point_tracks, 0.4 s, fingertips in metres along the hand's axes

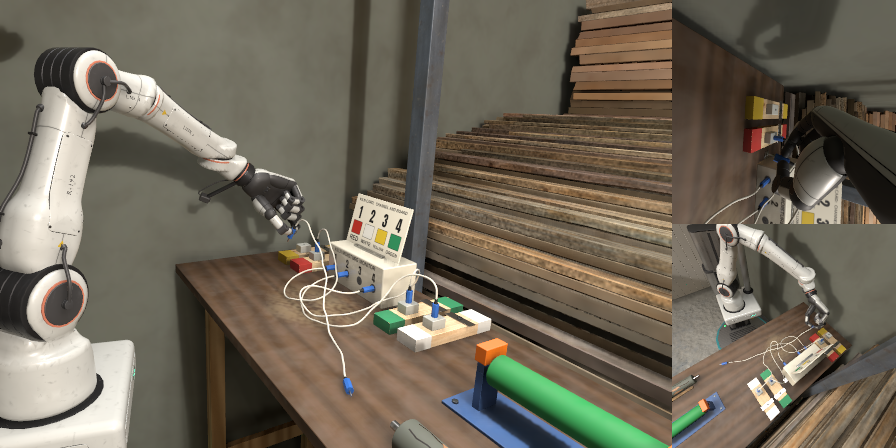R -110 26 1258, 59 80 -12, 35 -13 93, 0, tips 25 52 154, 27 79 156, 9 64 89, -15 61 80, -31 59 72. Base. Camera 443, 5 -97 -24
0: (268.4, 197.4, 1.272)
1: (292.5, 233.4, 1.249)
2: (295.7, 232.3, 1.268)
3 thumb: (0.025, 0.052, 0.154)
4 index: (0.027, 0.079, 0.156)
5 middle: (0.009, 0.064, 0.089)
6 ring: (-0.015, 0.061, 0.080)
7 little: (-0.031, 0.059, 0.072)
base: (0.000, 0.000, 0.000)

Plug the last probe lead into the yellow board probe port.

0: (267.4, 202.8, 1.337)
1: (302.2, 226.9, 1.336)
2: (303.3, 225.0, 1.355)
3 thumb: (0.026, 0.060, 0.151)
4 index: (0.028, 0.071, 0.152)
6 ring: (-0.015, 0.061, 0.079)
